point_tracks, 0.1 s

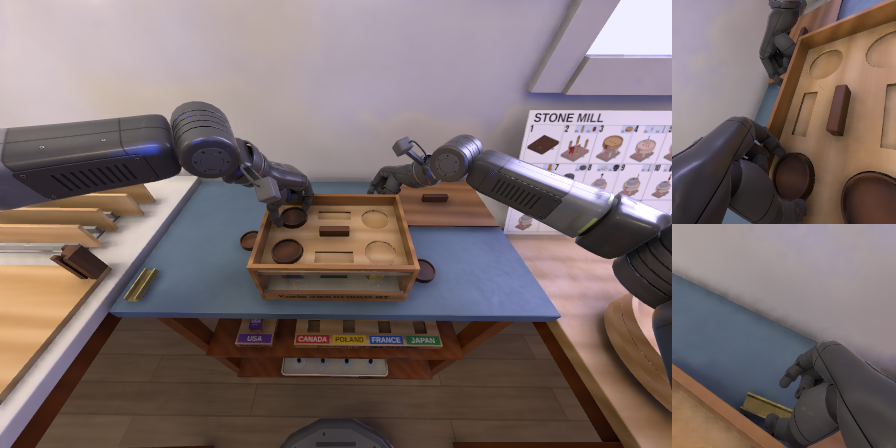R 97 -56 583, -45 71 54, -20 -67 71, 20, tips 15 22 124, 15 71 125, 6 43 75, -10 40 66, -21 39 60. L -91 -22 477, -6 65 76, -71 50 -49, 36, tips 15 -12 124, 15 -81 125, 6 -45 63, -10 -43 56, -22 -42 51. Base. Head 0 32. Camera 432, 0 -70 -72
0: (400.4, 162.0, 0.518)
1: (374.7, 206.2, 0.569)
2: (369.8, 196.9, 0.597)
3: (0.015, 0.022, 0.124)
4: (0.015, 0.071, 0.125)
5: (0.006, 0.043, 0.075)
6: (-0.010, 0.040, 0.066)
7: (-0.021, 0.039, 0.060)
10: (286.1, 164.9, 0.386)
11: (281.2, 219.2, 0.463)
12: (302.3, 206.6, 0.490)
13: (0.015, -0.012, 0.124)
14: (0.015, -0.081, 0.125)
15: (0.006, -0.045, 0.063)
16: (-0.010, -0.043, 0.056)
17: (-0.022, -0.042, 0.051)
base: (0.000, 0.000, 0.000)
head: (-0.002, 0.561)

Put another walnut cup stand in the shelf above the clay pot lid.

0: (398.5, 172.0, 0.535)
1: (373.4, 213.5, 0.587)
2: (369.1, 204.9, 0.613)
3: (0.015, 0.025, 0.124)
4: (0.015, 0.068, 0.125)
10: (286.2, 165.0, 0.386)
11: (280.6, 219.6, 0.462)
12: (302.8, 206.4, 0.491)
13: (0.015, -0.010, 0.124)
14: (0.015, -0.084, 0.125)
15: (0.006, -0.045, 0.062)
17: (-0.022, -0.041, 0.051)
head: (-0.003, 0.559)
